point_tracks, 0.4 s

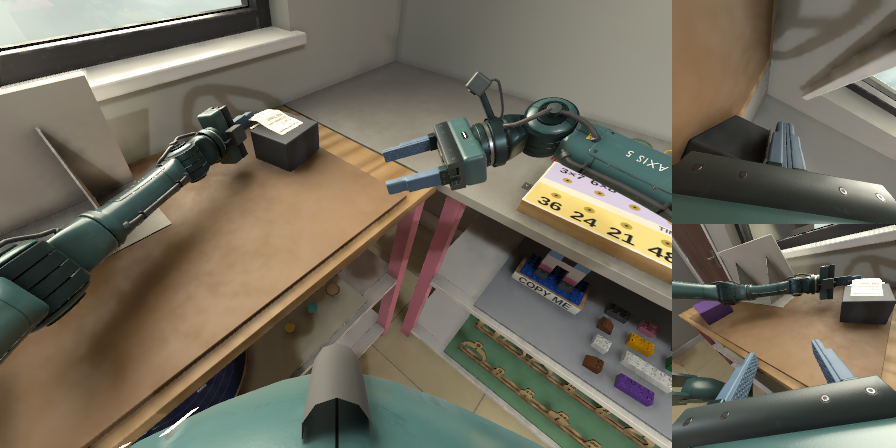R 89 -85 466, -93 21 29, 6 -70 71, 75. L -207 -251 710, 35 -65 67, -23 -76 -61, 0. Base. Head 0 46. Camera 425, 0 -70 -72
0: (474.7, 146.2, 0.431)
1: (394.5, 187.1, 0.432)
2: (390.0, 152.0, 0.500)
10: (215.8, 140.4, 0.629)
11: (245.7, 112.8, 0.704)
12: (249.1, 121.1, 0.716)
base: (0.000, 0.000, 0.000)
head: (0.002, 0.798)

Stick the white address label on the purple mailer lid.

0: (474.7, 146.2, 0.431)
1: (394.6, 187.1, 0.432)
2: (390.1, 152.0, 0.500)
10: (216.1, 139.5, 0.627)
11: (245.9, 111.9, 0.702)
12: (249.4, 120.2, 0.714)
head: (0.005, 0.796)
